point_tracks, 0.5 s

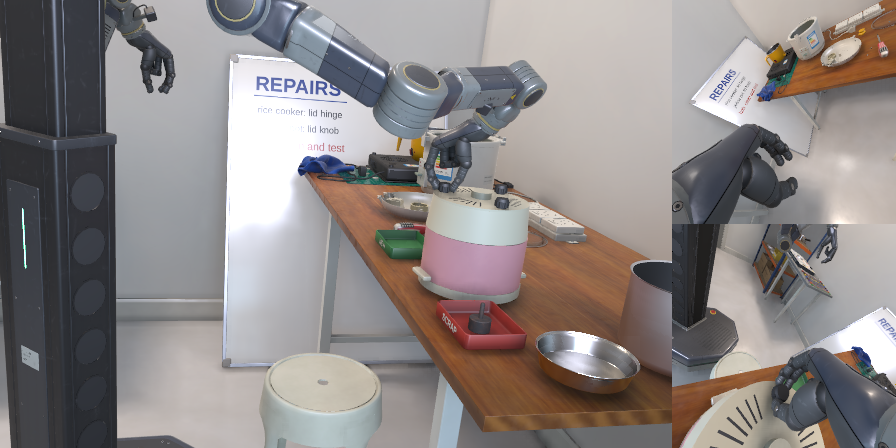R 218 -79 1247, -9 96 27, -83 -23 52, 18, tips 15 31 123, 24 64 124, 6 65 125, -10 40 63, -21 39 57. L -440 -336 1544, -9 96 28, -60 17 -78, 23, tips 15 -28 124, 24 -66 126, 7 -66 125, -10 -40 66, -22 -39 60. Base. Camera 460, 9 -96 -28
0: (453.4, 122.9, 1.214)
1: (453.8, 185.3, 1.237)
2: (436.0, 181.6, 1.257)
3: (0.015, 0.031, 0.123)
4: (0.024, 0.064, 0.124)
5: (0.006, 0.065, 0.125)
6: (-0.010, 0.040, 0.063)
7: (-0.021, 0.039, 0.057)
10: (156.4, 35.7, 1.511)
11: (148.6, 86.4, 1.527)
12: (163.1, 86.4, 1.561)
13: (0.015, -0.028, 0.124)
14: (0.024, -0.066, 0.126)
15: (0.007, -0.066, 0.125)
16: (-0.010, -0.040, 0.066)
17: (-0.022, -0.039, 0.060)
base: (0.000, 0.000, 0.000)

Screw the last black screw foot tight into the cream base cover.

0: (452.8, 123.0, 1.214)
1: (447.0, 184.9, 1.236)
2: (441.8, 182.2, 1.257)
3: (0.017, 0.046, 0.119)
4: (0.023, 0.056, 0.123)
5: (0.006, 0.057, 0.122)
6: (-0.010, 0.040, 0.059)
7: (-0.021, 0.039, 0.052)
17: (-0.021, -0.039, 0.060)
